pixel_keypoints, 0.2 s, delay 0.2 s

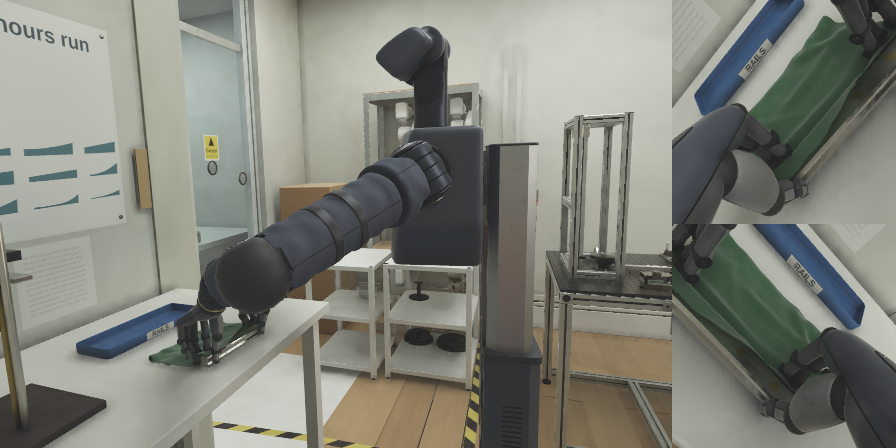R -204 257 1092, 3 99 15, -98 0 19, 16, tips 20 28 126, 20 62 128, 3 57 129, -13 47 121, -28 49 110. L -277 281 947, 3 99 14, 74 8 -67, 17, tips 19 -24 126, 21 -58 128, 2 -54 129, -13 -48 122, -28 -49 109. Base. Camera 421, -4 -99 -14

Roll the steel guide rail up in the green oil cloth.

R414583499427652497410652497t496497498i501511499m502515497r499526502l498526501 L368611502378693504369688499t496496497i500490498m501483497r499476502l498476501 B500500500
